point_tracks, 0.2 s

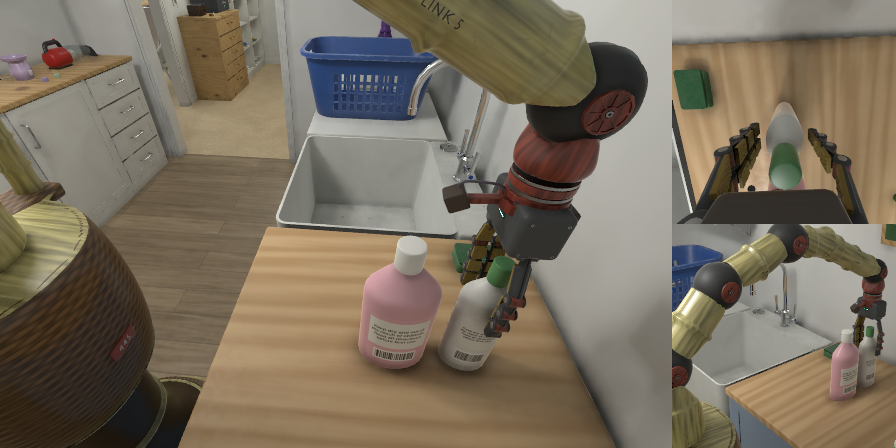R 211 105 451, 0 78 63, -9 63 -77, 76. Camera 522, 1 -77 -64
0: (515.4, 233.6, 0.376)
1: (476.7, 272.5, 0.488)
2: (495.3, 328.2, 0.414)

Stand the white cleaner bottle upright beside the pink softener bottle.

0: (530.9, 202.5, 0.348)
1: (482.5, 242.0, 0.476)
2: (513.4, 321.4, 0.371)
